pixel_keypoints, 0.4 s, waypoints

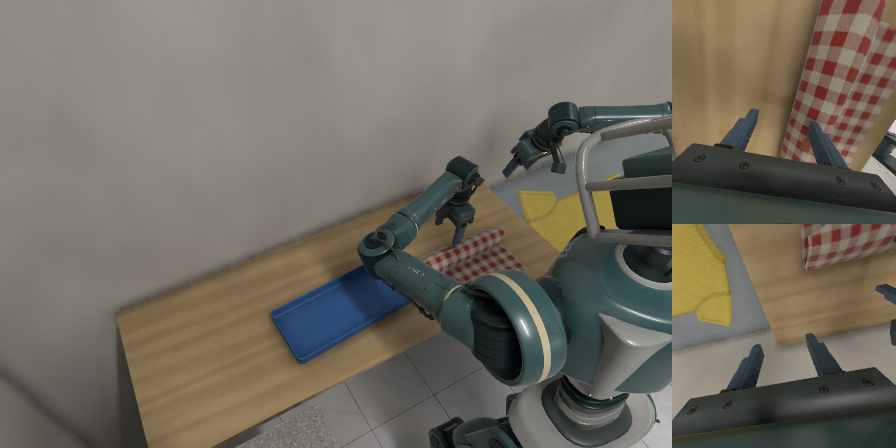R 484 -149 1248, -15 43 89, -89 34 -31, 60. L 301 18 1261, 1 68 74, 43 66 -61, 69. Base. Camera 998, -1 -68 -73

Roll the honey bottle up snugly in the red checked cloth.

R703376500690409500668422500 L628478482629542482609508483 B500500500
